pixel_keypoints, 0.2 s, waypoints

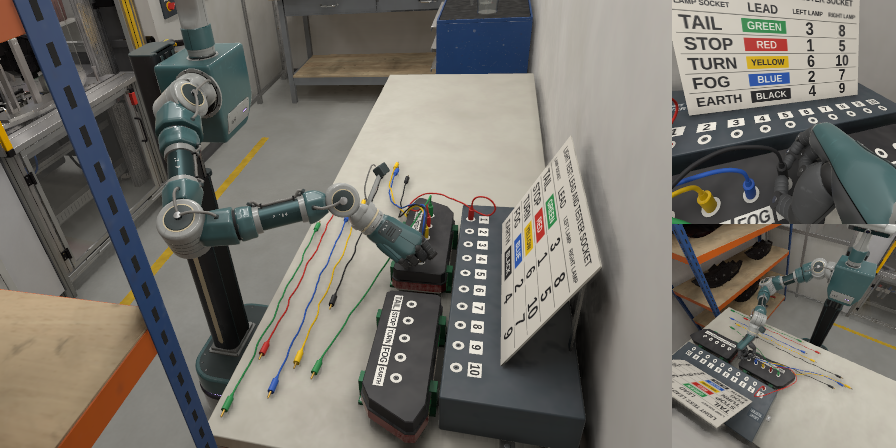R 188 68 1135, 53 49 69, 63 32 -71, 2, tips 18 34 107, 19 57 108, 7 45 62, -10 43 55, -22 42 50. Base. Camera 788, -10 -83 -55

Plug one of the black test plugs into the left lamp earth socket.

R560507500582545498587549502t501510496i502491495m500500500r500499501l500500500 B500500500
